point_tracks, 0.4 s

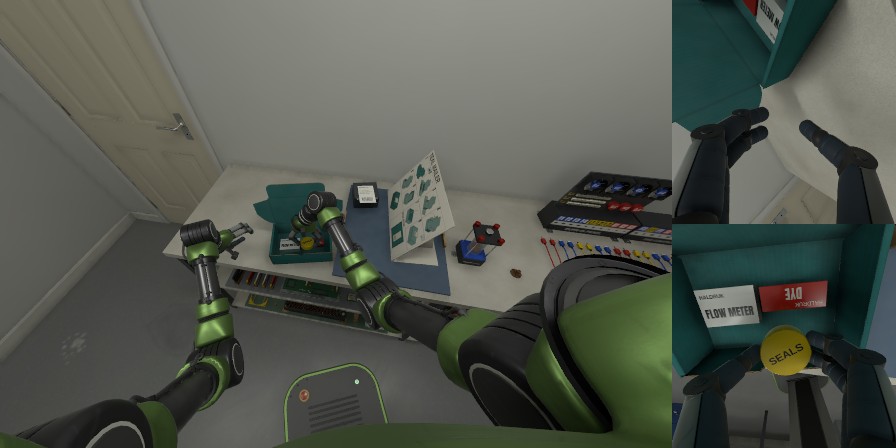R -116 73 891, 0 62 79, 100 -5 5, 45, tips 0 -31 145, 12 32 147, -12 31 147. L -354 42 871, 35 -16 92, -63 69 36, 33, tips 0 26 146, 12 -25 147, -12 -25 146. Base. Head -12 52. Camera 843, 0 -61 -79
0: (302.4, 222.7, 0.796)
1: (297.5, 241.8, 0.889)
2: (314.0, 240.8, 0.892)
3: (0.000, -0.031, 0.145)
4: (0.012, 0.032, 0.147)
5: (-0.012, 0.031, 0.147)
10: (218.2, 241.1, 0.760)
11: (240.6, 238.4, 0.880)
12: (247.2, 229.1, 0.861)
13: (0.000, 0.026, 0.146)
14: (0.012, -0.025, 0.147)
15: (-0.012, -0.025, 0.146)
base: (0.000, 0.000, 0.000)
head: (-0.208, 0.906)

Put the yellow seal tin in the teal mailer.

0: (304.3, 231.8, 0.839)
1: (301.2, 248.7, 0.933)
2: (313.5, 248.1, 0.935)
3: (0.000, -0.022, 0.143)
4: (0.012, 0.024, 0.145)
5: (-0.012, 0.024, 0.146)
10: (218.2, 241.1, 0.760)
11: (240.6, 238.5, 0.880)
12: (247.2, 229.1, 0.861)
13: (0.000, 0.025, 0.146)
15: (-0.012, -0.024, 0.146)
base: (0.000, 0.000, -0.001)
head: (-0.206, 0.907)
